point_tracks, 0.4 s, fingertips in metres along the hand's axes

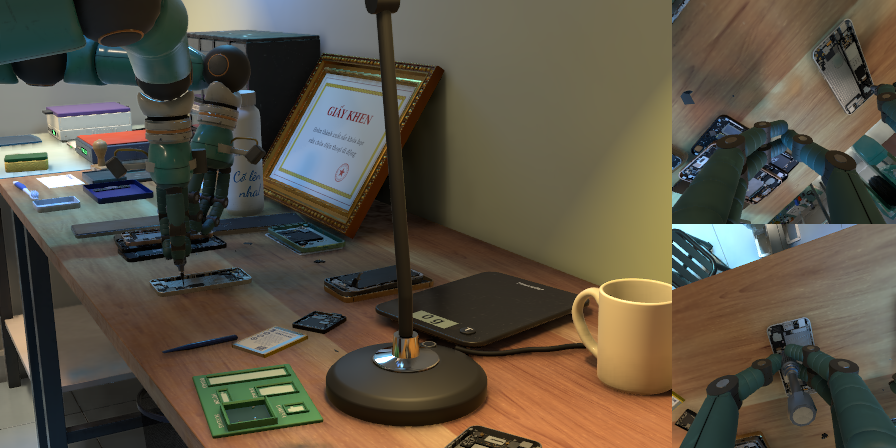R -212 33 1243, 3 97 25, -22 -23 95, 3, tips 0 -9 145, 12 9 146, -12 13 145. L -206 -1 1389, -18 98 1, -34 -5 -94, 0, tips 0 6 145, 12 -4 146, -12 -3 146. Base. Camera 391, -2 -97 -25
0: (169.9, 159.6, 1.213)
1: (177.1, 250.1, 1.232)
2: (176.1, 245.6, 1.253)
3 thumb: (0.000, -0.009, 0.145)
4 index: (0.012, 0.009, 0.146)
5 middle: (-0.012, 0.013, 0.145)
10: (212.0, 143.6, 1.388)
11: (194.4, 222.1, 1.380)
12: (200.8, 222.8, 1.399)
13 thumb: (0.000, 0.006, 0.145)
14 index: (0.012, -0.004, 0.146)
15 middle: (-0.012, -0.003, 0.146)
base: (0.000, 0.000, 0.000)

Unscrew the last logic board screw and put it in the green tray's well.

0: (171.9, 161.8, 1.211)
1: (183.7, 251.2, 1.235)
2: (173.4, 249.0, 1.247)
3 thumb: (0.000, 0.012, 0.134)
4 index: (0.012, -0.001, 0.142)
5 middle: (-0.012, -0.009, 0.135)
10: (212.1, 143.9, 1.388)
11: (194.5, 222.3, 1.380)
12: (200.9, 223.0, 1.399)
13 thumb: (0.000, 0.004, 0.144)
14 index: (0.012, -0.002, 0.145)
15 middle: (-0.012, -0.002, 0.146)
